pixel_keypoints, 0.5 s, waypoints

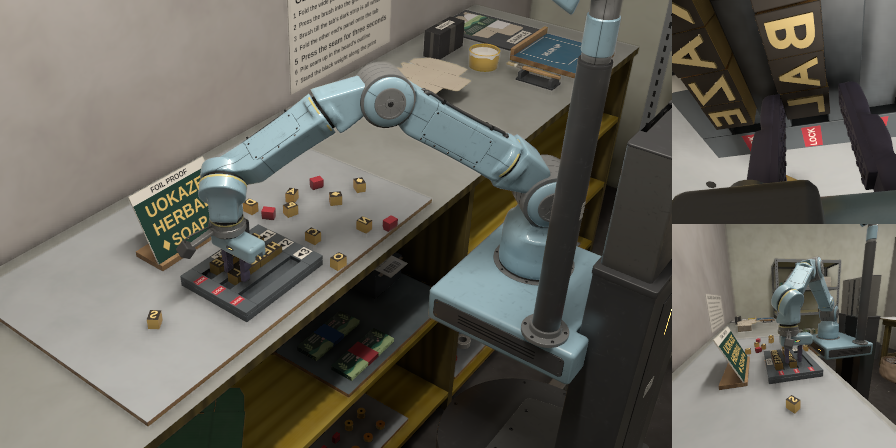R -203 83 1636, 0 81 58, 79 36 -50, 32. Camera 1064, 0 -82 -57

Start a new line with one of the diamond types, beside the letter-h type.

R407452517399522516424536517
